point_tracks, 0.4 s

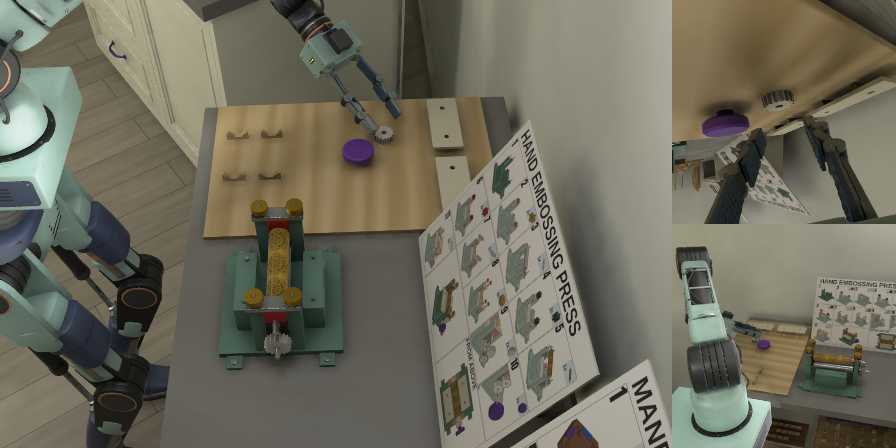R 82 -202 1468, 60 80 -5, 74 -52 42, 52. Base. Camera 1046, -3 -65 -76
0: (340.6, 62.4, 1.474)
1: (365.4, 122.7, 1.453)
2: (393.1, 104.8, 1.483)
base: (0.000, 0.000, 0.000)

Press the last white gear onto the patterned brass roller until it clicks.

0: (340.6, 63.7, 1.476)
1: (365.8, 123.9, 1.455)
2: (393.3, 105.8, 1.486)
